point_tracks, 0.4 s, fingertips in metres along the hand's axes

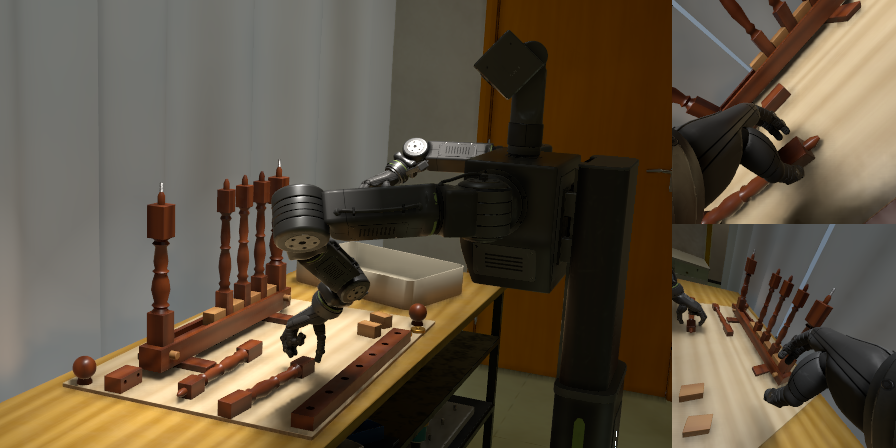R 86 -31 2222, -19 96 -19, -93 -24 -28, 45, tips 13 11 105, 20 68 106, 5 68 106, -8 34 56, -18 33 50. L -63 266 1835, -4 98 19, 87 13 -47, 46, tips 12 -10 105, 20 -68 105, 5 -68 105, -9 -34 55, -18 -33 49. Base. Camera 658, 4 -98 -19
0: (378.5, 164.3, 2.245)
1: (381.8, 213.5, 2.231)
2: (357.8, 207.2, 2.213)
3 thumb: (0.013, 0.011, 0.105)
4 index: (0.020, 0.068, 0.106)
5 middle: (0.005, 0.068, 0.106)
6 ring: (-0.008, 0.034, 0.056)
7 little: (-0.018, 0.033, 0.050)
10: (306.3, 296.4, 1.813)
11: (318.0, 356.3, 1.820)
12: (290.3, 349.9, 1.851)
13 thumb: (0.012, -0.010, 0.105)
14 index: (0.020, -0.068, 0.105)
15 middle: (0.005, -0.068, 0.105)
16 ring: (-0.009, -0.034, 0.055)
17 little: (-0.018, -0.033, 0.049)
base: (0.000, 0.000, 0.000)

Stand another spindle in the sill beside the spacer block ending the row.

0: (378.5, 164.4, 2.245)
1: (381.8, 213.5, 2.231)
2: (357.8, 207.2, 2.213)
6 ring: (-0.008, 0.034, 0.055)
10: (306.2, 307.9, 1.817)
11: (315.2, 366.9, 1.827)
12: (292.9, 361.6, 1.853)
13 thumb: (0.013, -0.016, 0.105)
14 index: (0.020, -0.060, 0.105)
15 middle: (0.005, -0.060, 0.105)
16 ring: (-0.009, -0.034, 0.054)
